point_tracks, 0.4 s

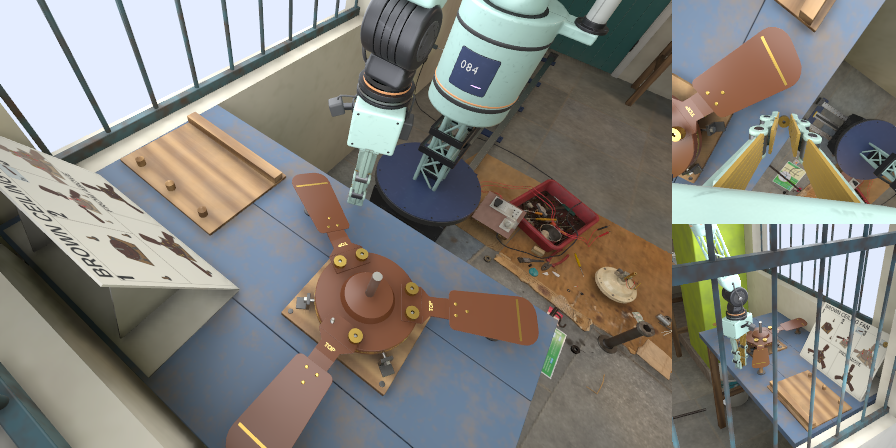R 48 -72 750, -12 58 80, 20 -78 60, 21. Camera 610, 12 -58 -81
0: (368.1, 147.9, 0.654)
1: (355.4, 196.7, 0.738)
2: (358.5, 183.0, 0.763)

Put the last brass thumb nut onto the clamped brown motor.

0: (372.1, 136.9, 0.573)
1: (358.4, 189.0, 0.663)
2: (360.1, 181.5, 0.675)
